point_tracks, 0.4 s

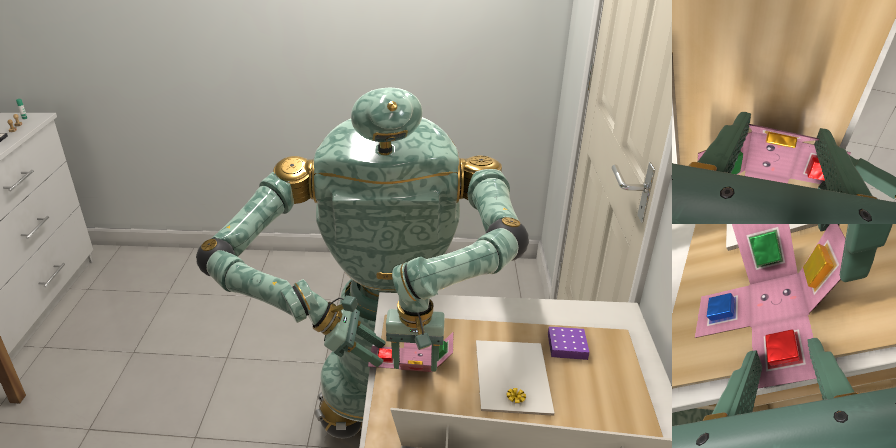R 91 280 1409, 81 56 20, -15 52 -84, 47. L 162 284 1313, 6 85 52, -98 -3 17, 65. Base. Camera 1005, -5 -85 -52
0: (332.5, 321.8, 1.385)
1: (378.1, 340.4, 1.437)
2: (375.0, 361.5, 1.381)
10: (414.3, 316.3, 1.250)
11: (393.6, 360.4, 1.320)
12: (435.2, 363.2, 1.305)
base: (0.000, 0.000, 0.000)

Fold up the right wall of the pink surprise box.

0: (333.4, 324.9, 1.389)
1: (378.4, 343.5, 1.442)
2: (375.4, 364.8, 1.386)
10: (414.4, 318.3, 1.250)
11: (394.7, 362.4, 1.319)
12: (434.5, 365.1, 1.305)
